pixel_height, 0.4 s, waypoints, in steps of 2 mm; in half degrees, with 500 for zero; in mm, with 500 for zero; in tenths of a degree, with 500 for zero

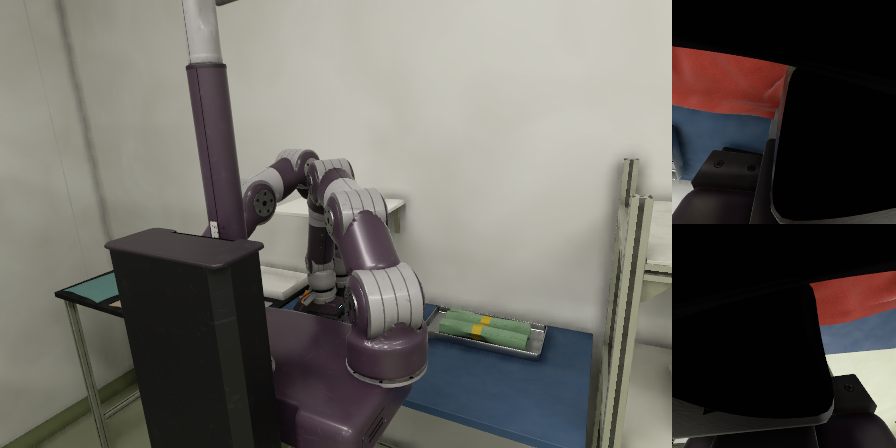R -63 609 1038, 0 100 0, 90 0 -44, 2. L -14 611 1133, 0 100 0, -90 0 43, 2. Base. Camera 1480, -2 27 96, 100 6 0

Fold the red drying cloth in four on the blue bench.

R316341429501505501501 L336323428501505500498 B500500500
